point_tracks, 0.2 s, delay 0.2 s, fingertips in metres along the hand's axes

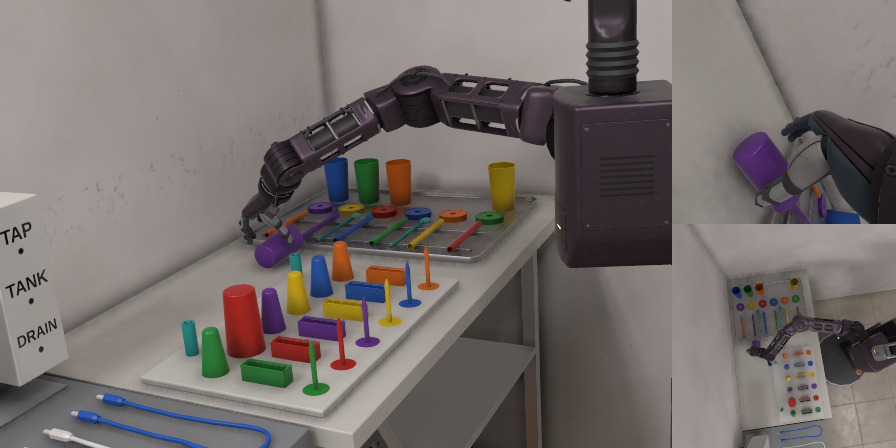R -127 27 1689, 28 74 61, -87 -6 48, 75, tips 13 -5 105, 20 83 105, 5 83 105, -8 34 56, -18 33 50. Base. Camera 555, -9 -95 -29
0: (247.0, 189.0, 1.616)
1: (289.5, 238.9, 1.666)
2: (247.9, 235.3, 1.712)
3 thumb: (0.013, -0.005, 0.105)
4 index: (0.020, 0.083, 0.105)
5 middle: (0.005, 0.083, 0.105)
6 ring: (-0.008, 0.034, 0.056)
7 little: (-0.018, 0.033, 0.050)
base: (0.000, 0.000, 0.000)

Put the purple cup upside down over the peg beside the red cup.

0: (237.2, 203.7, 1.589)
1: (286.7, 242.2, 1.656)
2: (244.8, 238.4, 1.701)
4 index: (0.020, 0.082, 0.105)
5 middle: (0.005, 0.084, 0.105)
6 ring: (-0.008, 0.034, 0.055)
